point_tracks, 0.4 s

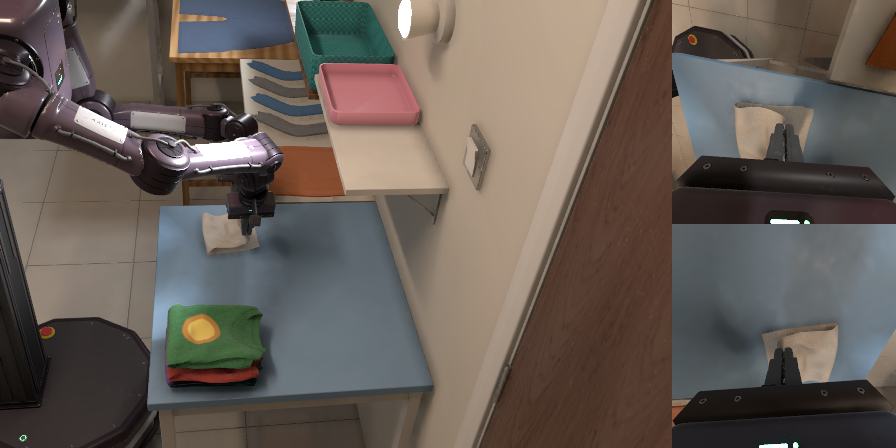R -223 14 1760, -20 62 76, -96 5 -29, 2. L -261 -57 1847, -13 85 51, 96 -2 28, 3. Base. Camera 1203, 9 -77 -63
0: (250.8, 197.7, 1.669)
1: (250.0, 228.3, 1.763)
2: (241.3, 228.7, 1.757)
10: (238.3, 160.4, 1.785)
11: (239.7, 201.3, 1.850)
12: (231.1, 201.4, 1.844)
base: (0.000, 0.000, 0.000)

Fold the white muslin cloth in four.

0: (250.7, 197.6, 1.671)
1: (250.0, 228.2, 1.766)
2: (241.0, 228.7, 1.759)
10: (238.4, 160.5, 1.786)
11: (239.8, 201.3, 1.851)
12: (231.0, 201.4, 1.844)
